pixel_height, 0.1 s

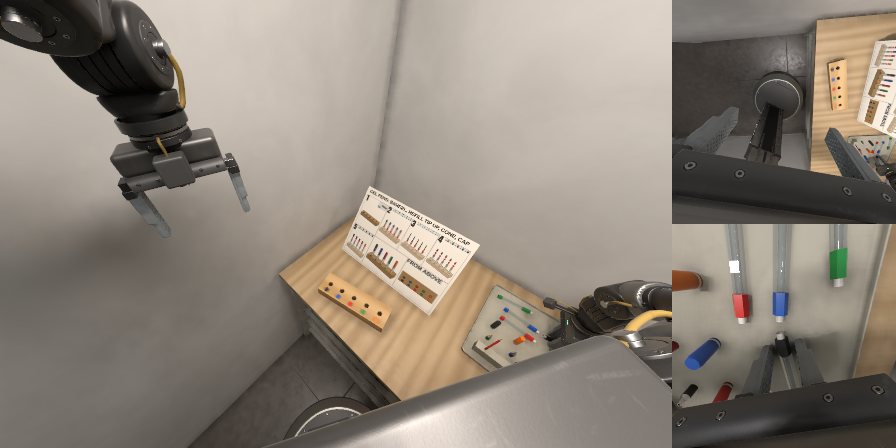R 695 773 229, 2 100 -1, 55 0 83, 29. L -209 249 259, 4 100 -8, 88 0 48, 110. Base. Camera 792, 0 72 69, 100 0 0

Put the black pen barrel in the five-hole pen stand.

R556339024491500487500 L205214543 B500500500
